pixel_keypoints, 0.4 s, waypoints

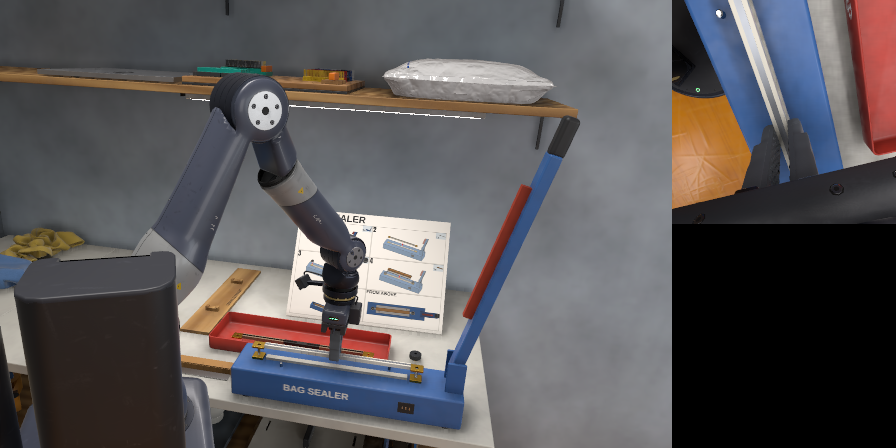R -1 263 1035, -7 95 31, 18 -30 94, 11. Base. Camera 685, 5 -95 -32

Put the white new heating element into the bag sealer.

R502618504498699509500691499 B500500500
